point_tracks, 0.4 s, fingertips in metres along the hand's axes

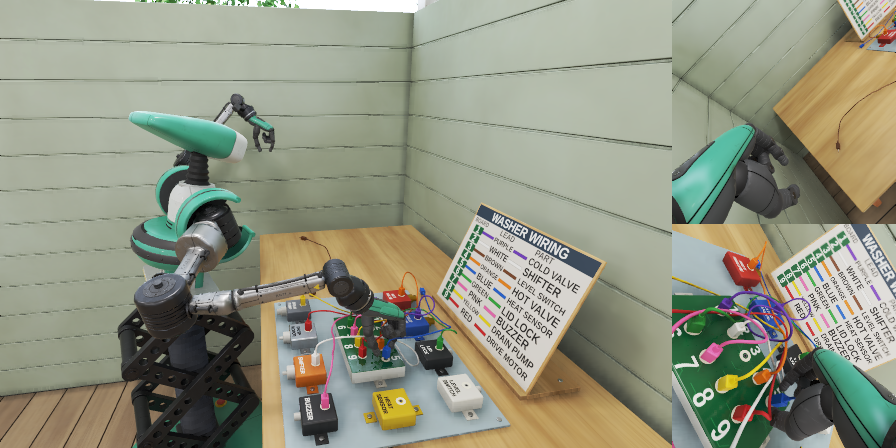R 107 271 855, 14 97 18, 82 -21 53, 13, tips 17 26 124, 15 66 125, 6 44 73, -10 40 65, -22 40 59. L -298 -317 1629, 0 95 31, -100 0 2, 16, tips 15 -25 124, 16 -68 125, 7 -43 74, -10 -40 65, -21 -39 60. Base. Camera 594, 0 -95 -32
0: (377.1, 294.4, 0.834)
1: (377.8, 348.4, 0.846)
2: (389.2, 342.7, 0.864)
3 thumb: (0.017, 0.026, 0.124)
4 index: (0.015, 0.066, 0.125)
5 middle: (0.006, 0.044, 0.073)
6 ring: (-0.010, 0.040, 0.065)
7 little: (-0.022, 0.040, 0.059)
10: (262.6, 118.3, 1.592)
11: (260.1, 147.8, 1.629)
12: (268.5, 147.8, 1.628)
13 thumb: (0.015, -0.025, 0.124)
14 index: (0.016, -0.068, 0.125)
15 middle: (0.007, -0.043, 0.074)
16 ring: (-0.010, -0.040, 0.065)
17 little: (-0.021, -0.039, 0.060)
base: (0.000, 0.000, 0.000)

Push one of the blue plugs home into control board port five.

0: (380.6, 286.7, 0.827)
1: (380.0, 341.2, 0.839)
2: (390.5, 336.3, 0.856)
3 thumb: (0.016, 0.029, 0.124)
4 index: (0.015, 0.065, 0.125)
5 middle: (0.006, 0.044, 0.074)
6 ring: (-0.010, 0.040, 0.066)
7 little: (-0.021, 0.040, 0.058)
10: (262.6, 118.3, 1.592)
11: (260.2, 147.8, 1.630)
12: (268.5, 147.8, 1.629)
13 thumb: (0.016, -0.026, 0.124)
14 index: (0.015, -0.069, 0.125)
15 middle: (0.006, -0.043, 0.074)
